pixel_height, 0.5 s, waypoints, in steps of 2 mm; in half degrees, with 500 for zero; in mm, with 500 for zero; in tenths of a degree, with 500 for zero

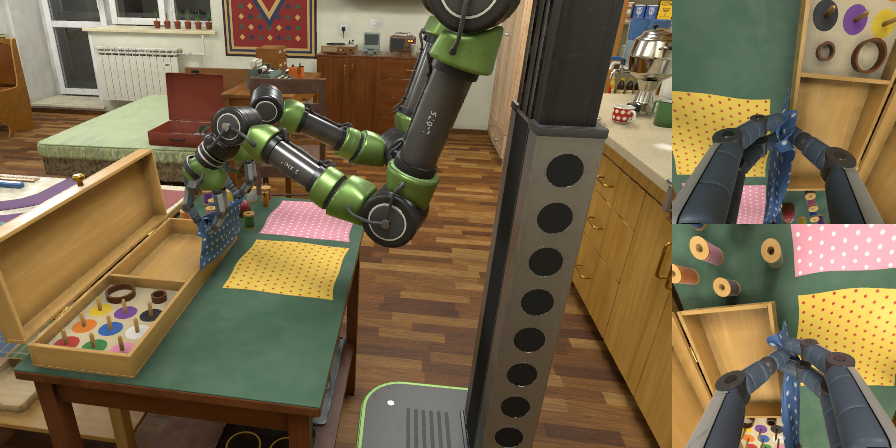R -238 454 1169, -7 100 1, 99 7 -15, 0, tips 0 -2 144, 12 8 147, -12 0 143. L -268 454 971, -7 100 1, -99 -7 15, 0, tips 0 7 146, 12 -8 147, -12 -7 147. Base. Camera 1371, 1 42 91, 100 -1 0

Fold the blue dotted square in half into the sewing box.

R237207437500500500501t500528480i500474486m500484491 L207242437t500467478i500526485m500526485 B500500500
